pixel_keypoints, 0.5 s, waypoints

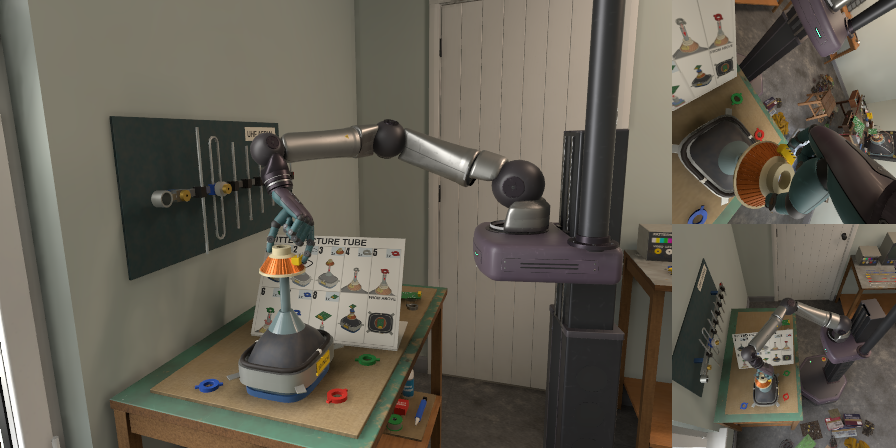R -109 62 1009, -30 95 -7, 94 28 -19, 45, tips 14 8 124, 13 90 125, 7 45 62, -10 43 56, -22 42 51. Base. Camera 552, -3 -98 -18

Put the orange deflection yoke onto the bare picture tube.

R469515515442585513463596516t501543490i506455491m500500500r500500500l501499501 B500500500
